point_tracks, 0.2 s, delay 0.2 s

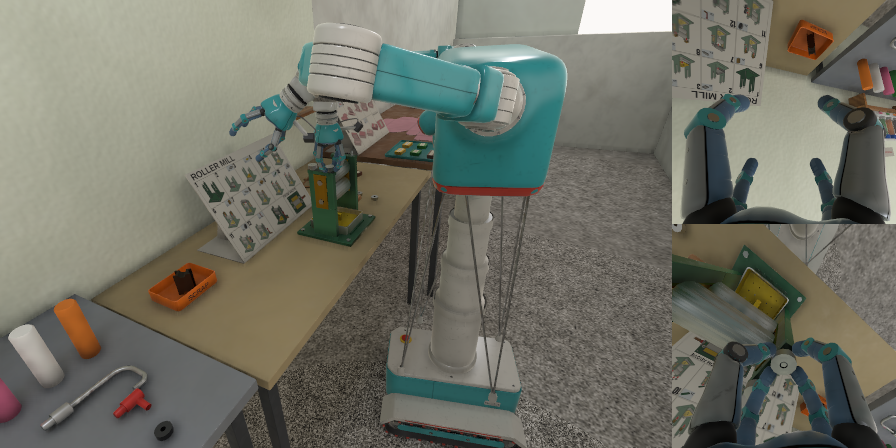R -18 -167 1052, 5 87 49, -58 43 -70, 28, tips 0 -21 123, 21 0 123, 0 20 123, -21 0 123. L -197 -199 859, -73 55 40, 40 82 -40, 96, tips 0 55 123, 55 0 123, 0 -55 123, -55 0 123. Base. Camera 619, -6 -87 -49
0: (326.2, 123.8, 0.993)
1: (333.5, 162.8, 1.068)
2: (323.7, 168.0, 1.035)
3: (0.000, -0.021, 0.123)
4: (0.021, 0.000, 0.123)
5: (0.000, 0.020, 0.123)
6: (-0.021, 0.000, 0.123)
10: (286.0, 104.0, 0.811)
11: (259.4, 157.1, 0.835)
12: (244.2, 121.2, 0.882)
13: (0.000, 0.055, 0.123)
14: (0.055, 0.000, 0.123)
15: (0.000, -0.055, 0.123)
16: (-0.055, 0.000, 0.123)
base: (0.000, 0.000, 0.000)

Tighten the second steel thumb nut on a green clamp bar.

0: (326.2, 123.8, 0.992)
1: (331.7, 163.9, 1.061)
2: (325.7, 166.9, 1.042)
3: (0.000, -0.011, 0.119)
4: (0.006, 0.000, 0.117)
5: (0.000, 0.005, 0.116)
6: (-0.006, 0.000, 0.117)
10: (286.0, 104.1, 0.811)
11: (259.3, 157.2, 0.835)
12: (244.2, 121.2, 0.882)
16: (-0.056, 0.000, 0.123)
